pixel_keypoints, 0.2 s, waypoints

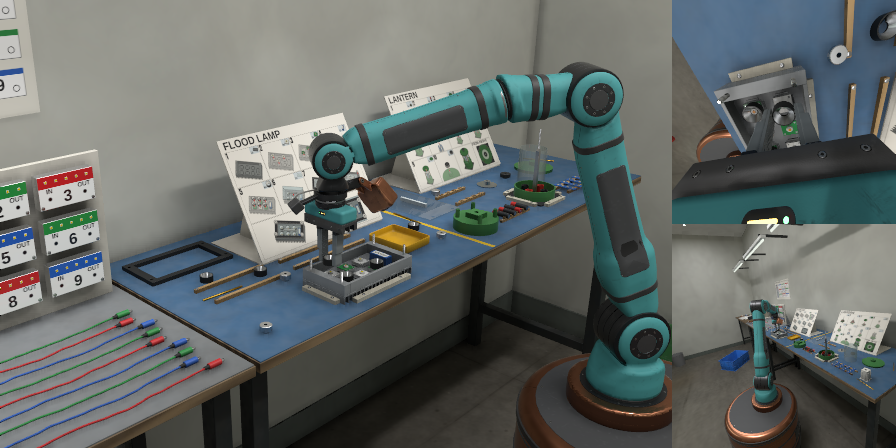R -12 71 1669, -1 93 36, -72 -25 65, 29. Base. Camera 730, 1 -93 -36

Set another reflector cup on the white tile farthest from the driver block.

R493480503496561509490556498 B500500500
